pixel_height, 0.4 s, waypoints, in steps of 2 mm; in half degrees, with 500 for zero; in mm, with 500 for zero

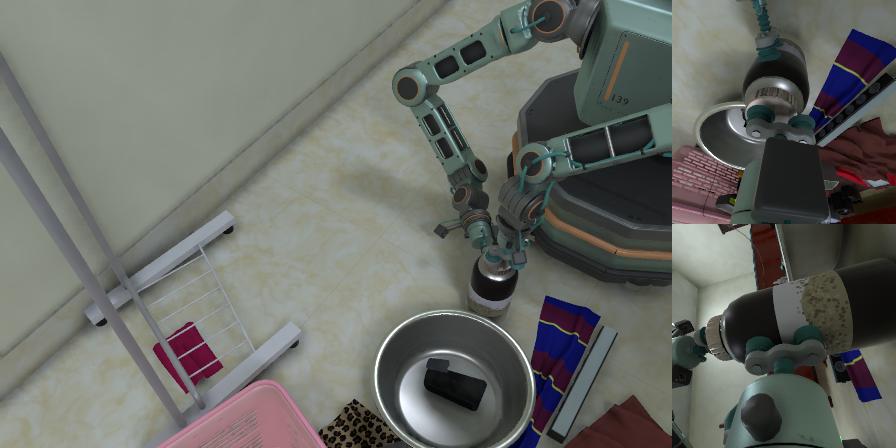R 283 1112 779, 7 0 -100, 0 100 0, 0. L 296 1022 728, -1 100 0, 93 1 -38, 0. Camera 1231, -4 77 63, 100 5 0

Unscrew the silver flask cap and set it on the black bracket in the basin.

R487264059501500500500 L502263097499500499500
